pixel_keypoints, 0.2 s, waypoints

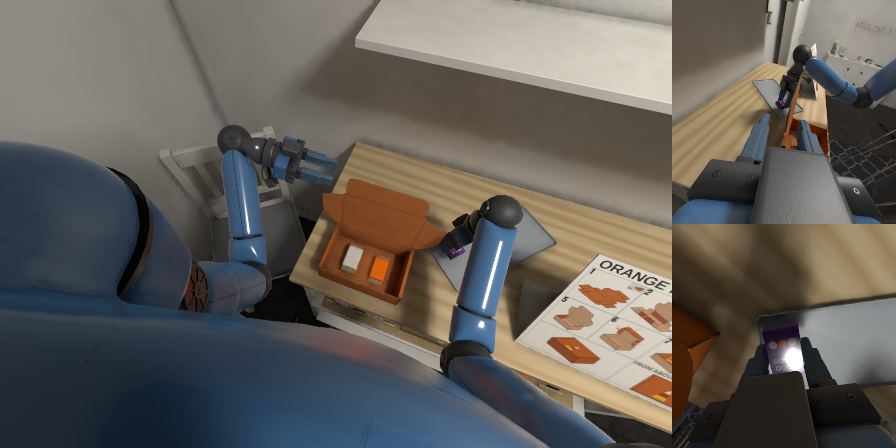R 337 57 777, -6 36 93, 89 -40 21, 47. L -16 -124 635, 95 28 12, -18 85 -50, 40. Base. Camera 767, 0 -49 -87

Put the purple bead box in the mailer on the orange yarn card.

R641502474609530480625518477 L443398500 B500500500
